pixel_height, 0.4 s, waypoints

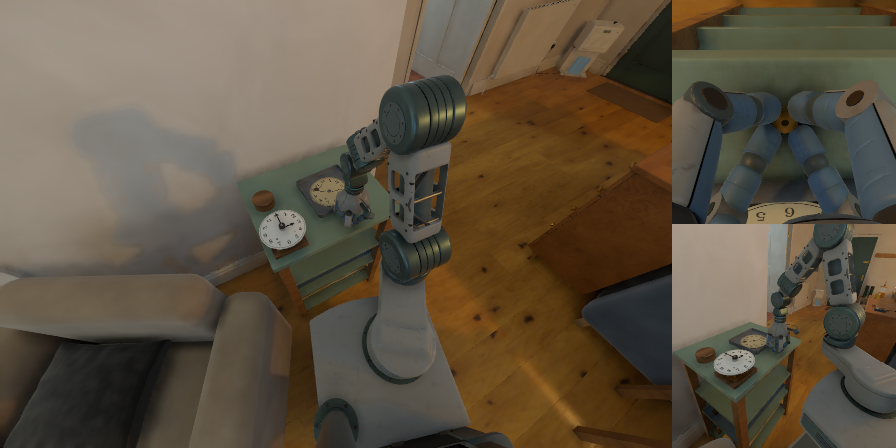R 55 695 490, 0 100 0, -96 0 29, 15, tips 0 -17 158, 18 0 158, 0 18 158, -16 0 158. Base. Camera 713, 0 83 56, 100 0 0

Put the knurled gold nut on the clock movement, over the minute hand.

R350215039500494500485t500508497i489500495m500489495r508500496 B500500500
